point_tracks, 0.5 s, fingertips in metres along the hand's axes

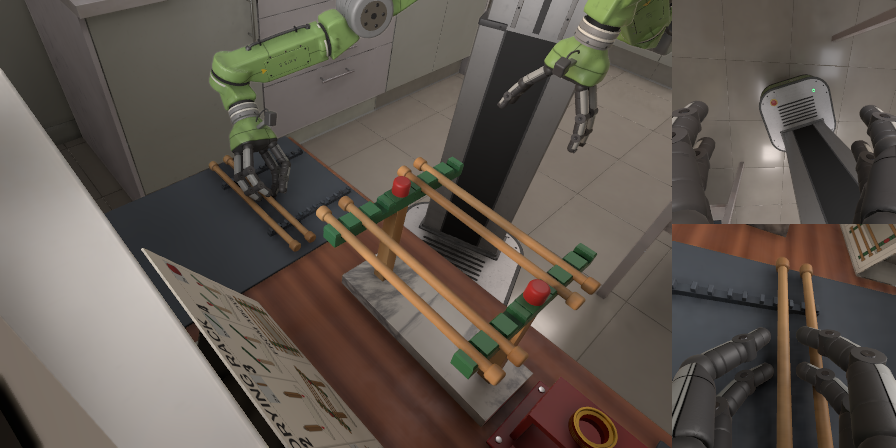R -135 -67 908, 32 95 -2, -70 22 -68, 22, tips 18 -19 147, 18 19 147, -18 19 146, -18 -18 146. L 377 -190 819, -19 68 71, -66 -62 41, 126, tips 18 74 147, 18 -74 147, -18 -74 147, -18 74 147. Base. Camera 652, 5 -69 -72
0: (250.2, 133.8, 0.911)
1: (276.7, 188.0, 0.922)
2: (260.3, 191.5, 0.894)
3 thumb: (0.018, -0.019, 0.147)
4 index: (0.018, 0.019, 0.147)
5 middle: (-0.018, 0.019, 0.146)
6 ring: (-0.018, -0.018, 0.146)
10: (579.6, 57.6, 0.734)
11: (508.5, 98.9, 0.849)
12: (576.8, 141.2, 0.789)
13 thumb: (0.018, 0.074, 0.147)
14 index: (0.018, -0.074, 0.147)
15 middle: (-0.018, -0.074, 0.147)
16 ring: (-0.018, 0.074, 0.147)
base: (0.000, 0.000, 0.000)

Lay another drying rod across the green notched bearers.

0: (250.2, 134.0, 0.911)
1: (273.7, 188.9, 0.917)
2: (263.3, 191.0, 0.899)
3 thumb: (0.018, -0.010, 0.147)
4 index: (0.018, 0.011, 0.147)
5 middle: (-0.018, 0.012, 0.146)
6 ring: (-0.018, -0.011, 0.146)
10: (579.4, 57.7, 0.734)
11: (508.3, 99.0, 0.849)
12: (576.6, 141.3, 0.789)
